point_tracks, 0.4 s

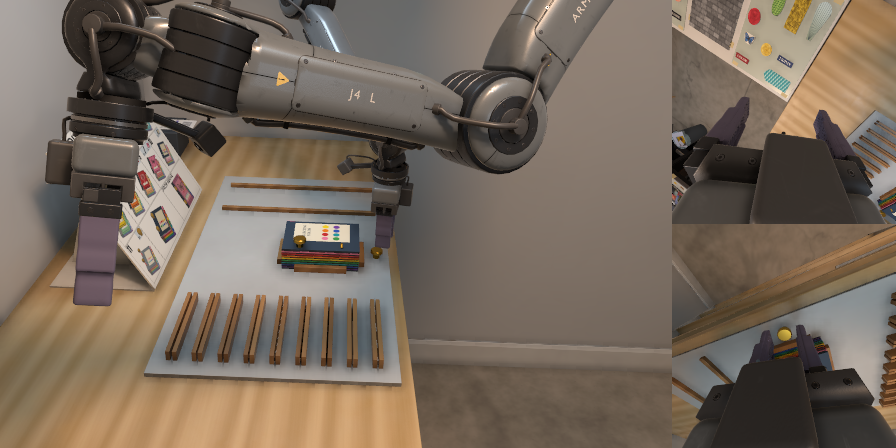R 95 24 1247, -3 88 48, -21 47 -86, 35. L -212 45 563, -14 98 13, -31 -17 93, 94. Base. Camera 1496, 4 -88 -48
0: (387.9, 179.4, 1.189)
1: (385.5, 228.4, 1.271)
2: (381.4, 241.8, 1.224)
10: (107.5, 138.2, 0.547)
11: (97.5, 259.3, 0.616)
12: (92.2, 291.0, 0.510)
base: (0.000, 0.000, 0.000)

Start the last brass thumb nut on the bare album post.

0: (386.4, 180.5, 1.192)
1: (384.1, 229.3, 1.273)
2: (379.9, 242.8, 1.226)
10: (107.5, 137.9, 0.547)
11: (97.4, 259.1, 0.616)
12: (92.2, 290.8, 0.510)
